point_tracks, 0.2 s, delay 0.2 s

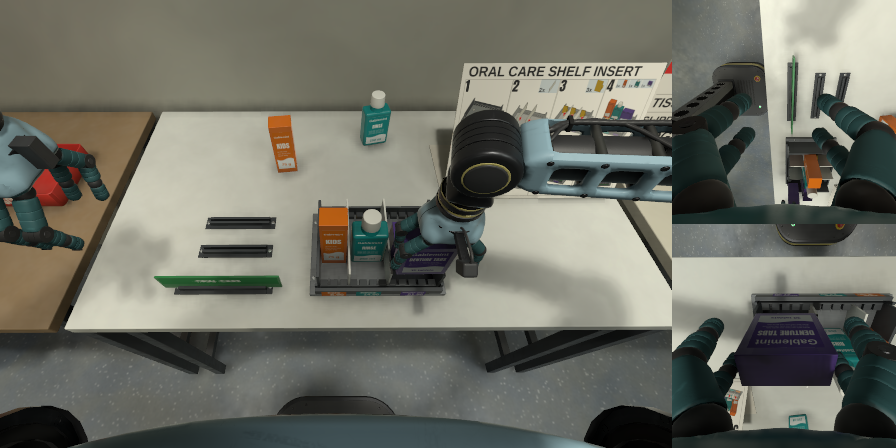R 157 46 513, 2 53 85, -100 2 1, 108, tips 19 -62 131, 19 62 132, -19 52 130, -19 -49 130. L -330 -11 396, 0 55 84, 1 -84 55, 57, tips 19 37 131, 19 -37 131, -19 -37 131, -19 37 131. Base. Head 0 57. Camera 1482, 0 -54 -84
0: (454.4, 209.2, 0.411)
1: (471.4, 250.6, 0.512)
2: (392.4, 251.8, 0.513)
3: (0.019, -0.062, 0.131)
4: (0.019, 0.062, 0.132)
5: (-0.019, 0.052, 0.130)
6: (-0.019, -0.049, 0.130)
10: (-18.4, 141.4, 0.296)
11: (84.7, 190.3, 0.417)
12: (55.9, 241.4, 0.375)
13: (0.019, 0.037, 0.131)
14: (0.019, -0.037, 0.131)
15: (-0.019, -0.037, 0.131)
16: (-0.019, 0.037, 0.131)
base: (0.000, 0.000, 0.000)
head: (0.000, 0.994)

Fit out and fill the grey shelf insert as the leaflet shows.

0: (445.6, 214.7, 0.444)
1: (462.5, 252.5, 0.546)
2: (388.4, 252.8, 0.547)
4: (0.019, 0.062, 0.131)
5: (-0.019, 0.040, 0.132)
6: (-0.019, -0.037, 0.131)
10: (-18.4, 141.5, 0.295)
11: (84.7, 190.5, 0.417)
12: (56.0, 241.4, 0.375)
